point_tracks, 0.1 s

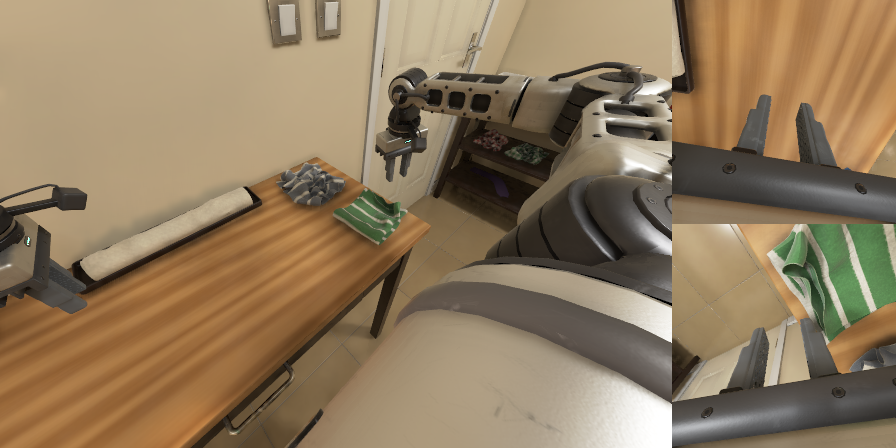R 161 -133 628, 8 65 76, -91 36 -21, 32. L -393 107 353, 1 70 71, 63 55 -55, 26. Base. Head -43 46. Camera 1259, 0 -70 -72
0: (401.5, 130.0, 0.537)
1: (403.8, 169.7, 0.633)
2: (387.0, 175.9, 0.622)
10: (-13.2, 243.0, 0.267)
11: (72.0, 306.0, 0.340)
12: (71.4, 283.7, 0.365)
base: (0.000, 0.000, 0.000)
head: (-0.750, 0.798)

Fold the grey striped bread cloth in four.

0: (391.4, 131.1, 0.537)
1: (395.0, 170.2, 0.635)
2: (378.7, 177.1, 0.622)
10: (-13.3, 243.0, 0.267)
11: (72.0, 306.0, 0.340)
12: (71.3, 283.8, 0.366)
head: (-0.748, 0.798)
